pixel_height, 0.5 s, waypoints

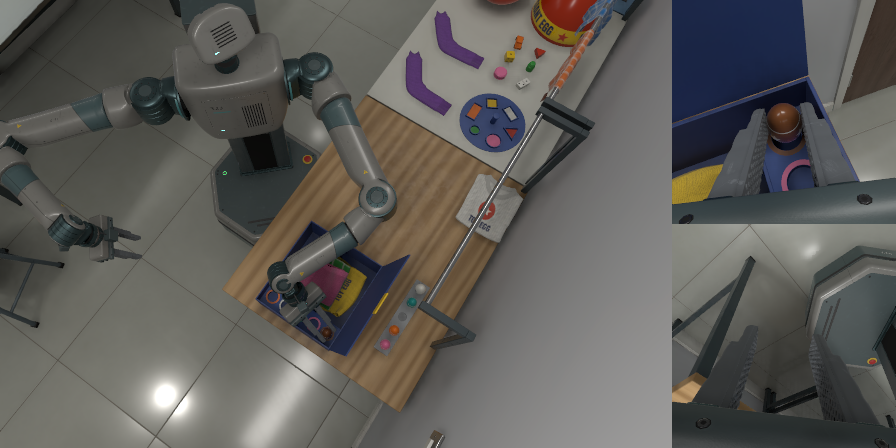R -620 1473 381, 34 94 6, -17 0 98, 51. L -11 1473 115, 48 71 -52, -73 -1 -68, 33. Base. Camera 1586, 1 95 30, 100 -1 0

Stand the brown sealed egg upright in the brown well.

R135246113500500500500 L326332095501502500497 B500500500
